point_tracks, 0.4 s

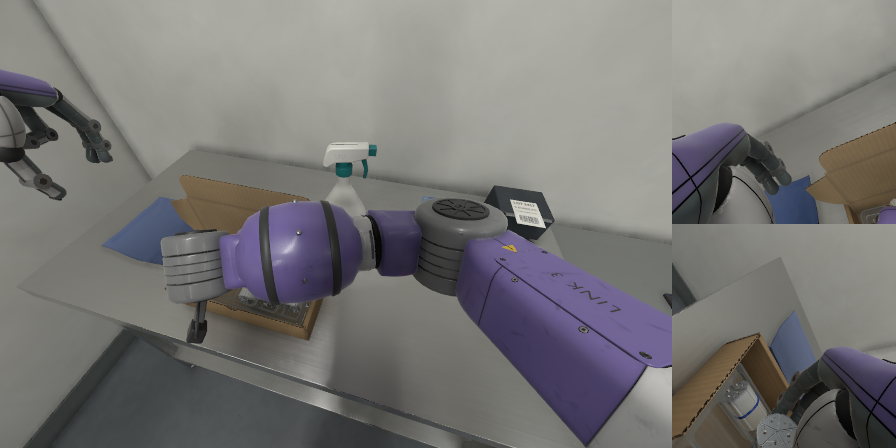R -222 77 481, 16 21 97, -96 -21 20, 29, tips 16 24 124, 24 68 125, 6 68 125, -10 43 55. L -320 -68 307, 0 68 73, 0 73 -68, 59, tips 15 -9 124, 23 -83 125, 6 -84 125, -10 -40 66. Base. Head 0 47. Camera 498, 0 -68 -73
0: (170.7, 258.5, 0.366)
1: (231.2, 265.8, 0.476)
2: (209.1, 259.6, 0.486)
3: (0.016, 0.024, 0.124)
4: (0.024, 0.068, 0.125)
5: (0.006, 0.068, 0.125)
6: (-0.010, 0.043, 0.055)
10: (-28.4, 53.1, 0.219)
11: (50.2, 188.5, 0.280)
12: (96.5, 151.0, 0.334)
13: (0.015, -0.009, 0.124)
14: (0.023, -0.083, 0.125)
15: (0.006, -0.084, 0.125)
16: (-0.010, -0.040, 0.066)
base: (0.000, 0.000, 0.000)
head: (0.001, 0.819)

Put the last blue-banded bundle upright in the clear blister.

0: (171.5, 260.2, 0.369)
1: (228.2, 266.2, 0.481)
2: (212.7, 261.8, 0.488)
3: (0.018, 0.045, 0.119)
4: (0.022, 0.055, 0.121)
5: (0.006, 0.060, 0.122)
6: (-0.010, 0.042, 0.056)
10: (-28.5, 53.0, 0.219)
11: (50.2, 188.4, 0.280)
12: (96.4, 150.9, 0.334)
13: (0.015, -0.010, 0.124)
14: (0.023, -0.084, 0.125)
